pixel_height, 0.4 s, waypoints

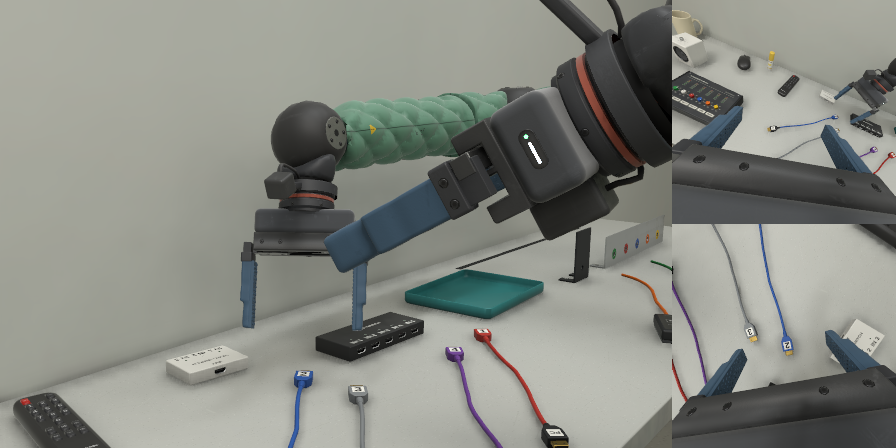R -37 247 791, -3 93 -36, -100 0 8, 110. L 38 75 430, -74 50 45, 49 -6 87, 110. Camera 323, 0 17 98, 100 0 0

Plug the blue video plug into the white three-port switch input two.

R301354038496500501452 L399222248500500500433
